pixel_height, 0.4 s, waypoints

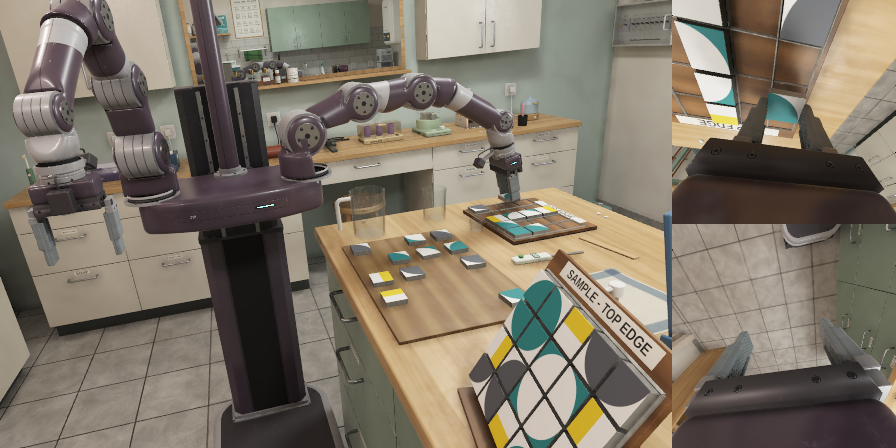R -444 282 722, 0 100 0, 97 0 22, 94. L 476 463 1352, 20 98 4, -23 1 97, 45. Base. Camera 515, -3 35 93, 100 9 0

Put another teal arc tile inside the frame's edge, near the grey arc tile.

R085250232 L509193049500499500494 B500500500
